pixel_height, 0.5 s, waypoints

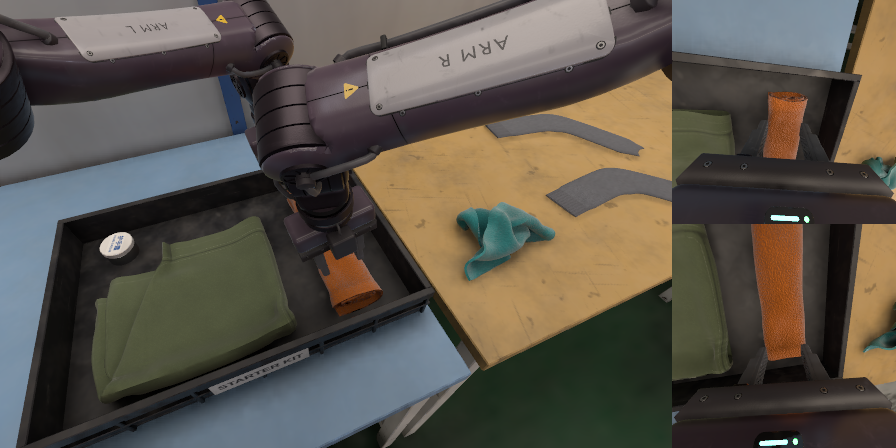R 8 424 296, 15 98 9, 90 -17 40, 47. L -76 424 492, 16 98 7, 90 -18 39, 45. Base. Head 0 49. Camera 525, 0 76 66, 100 0 0

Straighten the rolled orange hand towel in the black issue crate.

R349250129494500512500 L296160127496500508505 B500500500
